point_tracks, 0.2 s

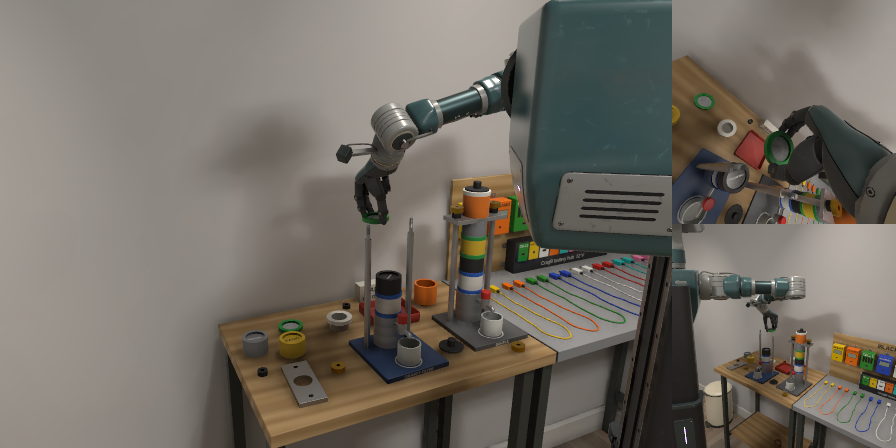R 84 -21 1102, 17 92 35, -43 -25 87, 51, tips 16 14 124, 24 79 125, 6 80 125, -10 42 56, -22 42 51. Base. Camera 595, -1 -96 -29
0: (365.4, 159.7, 1.059)
1: (382.1, 217.3, 1.071)
2: (366.0, 209.5, 1.133)
3: (0.016, 0.014, 0.124)
4: (0.024, 0.079, 0.125)
5: (0.006, 0.080, 0.125)
6: (-0.010, 0.042, 0.056)
7: (-0.022, 0.042, 0.051)
base: (0.000, 0.000, 0.000)

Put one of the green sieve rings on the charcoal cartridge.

0: (372.5, 179.0, 1.055)
1: (387.6, 235.5, 1.074)
2: (374.3, 228.6, 1.122)
3: (0.016, 0.038, 0.119)
4: (0.022, 0.068, 0.124)
5: (0.006, 0.067, 0.122)
6: (-0.010, 0.042, 0.057)
